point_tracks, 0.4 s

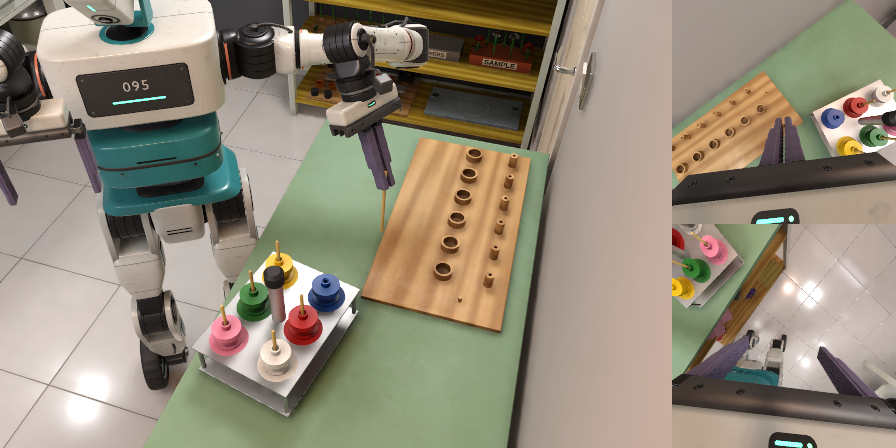R -483 -59 1093, 1 70 72, -98 16 -15, 128. L 89 -78 1160, 29 85 44, -74 49 -46, 5. Base. Camera 1055, -1 -70 -72
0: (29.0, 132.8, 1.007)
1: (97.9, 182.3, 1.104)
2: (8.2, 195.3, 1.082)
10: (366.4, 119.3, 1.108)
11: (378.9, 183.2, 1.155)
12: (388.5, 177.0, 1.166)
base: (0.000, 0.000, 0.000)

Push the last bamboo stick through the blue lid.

0: (28.8, 133.2, 1.008)
1: (97.8, 182.6, 1.104)
2: (8.1, 195.6, 1.083)
10: (325.8, 146.3, 1.061)
11: (341.5, 211.2, 1.109)
12: (349.9, 205.8, 1.118)
